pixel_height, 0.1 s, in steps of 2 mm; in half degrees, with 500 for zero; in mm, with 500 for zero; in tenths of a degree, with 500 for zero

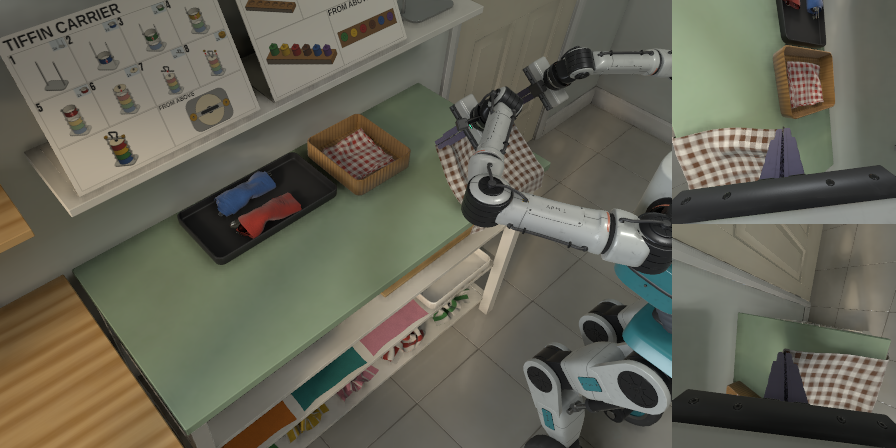R 503 1007 1381, -39 81 44, 53 59 -61, 2. L 286 1003 1208, -39 81 45, -53 -59 61, 2. Base. Camera 1942, 0 74 67, 100 0 0

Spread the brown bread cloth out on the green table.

R506105462501500500499 L437143464501500501498 B500500500
